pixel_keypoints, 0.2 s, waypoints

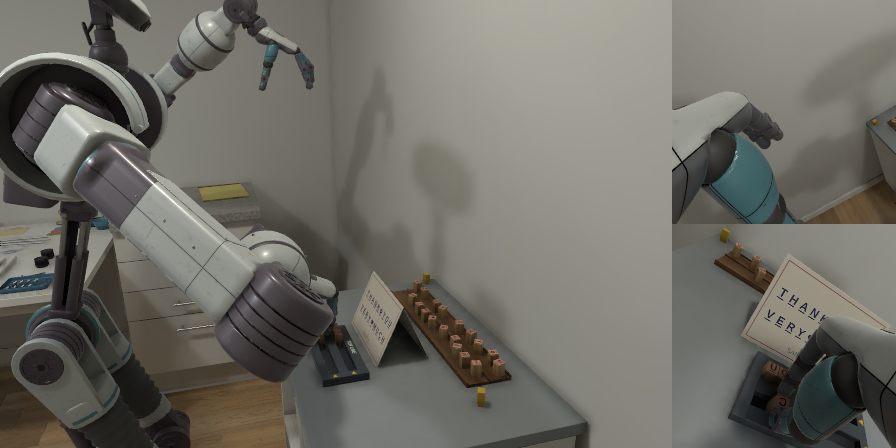R -40 245 1152, 7 95 30, 99 -11 13, 5, tips 21 40 153, 24 77 155, 9 55 79. L -151 -425 1501, 3 96 29, -97 10 -20, 119, tips 21 14 152, 30 -130 154, 6 -130 154. Base. Camera 619, -3 -95 -30

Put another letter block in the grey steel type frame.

R478585500475656500489654501t500495500i500504500m500500506 L447228500427292500472289500 B500500500
